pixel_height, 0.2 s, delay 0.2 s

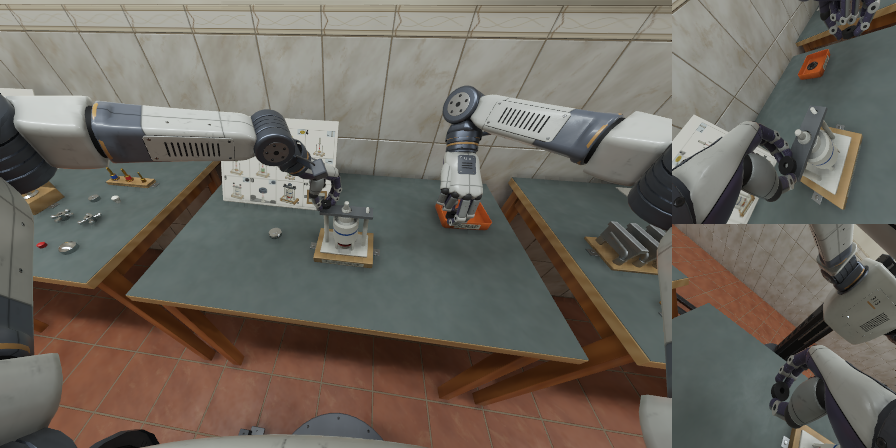R 271 349 382, 1 100 -1, -11 0 -99, 22, tips 16 26 124, 24 63 125, 6 63 125, -10 43 56, -22 42 51. L -28 363 442, 0 100 0, -71 0 -71, 20, tips 14 -30 124, 24 -65 125, 6 -65 125, -10 -42 56, -22 -42 51. Base. Head 3 45. Camera 542, 0 70 71, 100 0 0

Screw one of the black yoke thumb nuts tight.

R453214192500500500485t499508498i499496499m500496498r500500500l500500500 L324202179500573500485t501489497i499505499m500505499r500500500l501501500 B500500500 E499500
